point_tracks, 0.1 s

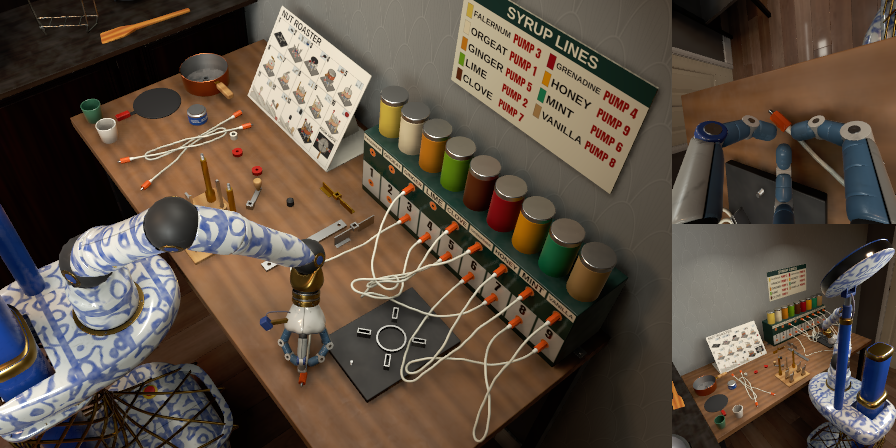R -70 310 1444, -4 97 25, 6 -25 97, 19, tips 0 -18 132, 15 8 133, -16 9 133. Base. Camera 1324, 0 -65 -76
0: (304.4, 314.2, 1.415)
1: (301.7, 369.9, 1.425)
2: (303.5, 361.8, 1.463)
3: (0.000, -0.018, 0.132)
4: (0.015, 0.008, 0.133)
5: (-0.016, 0.009, 0.133)
base: (0.000, 0.000, 0.000)

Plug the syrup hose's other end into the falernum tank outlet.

0: (305.5, 320.1, 1.423)
1: (301.6, 375.4, 1.434)
2: (303.9, 367.3, 1.471)
3: (0.000, -0.017, 0.132)
4: (0.014, 0.008, 0.132)
5: (-0.015, 0.009, 0.132)
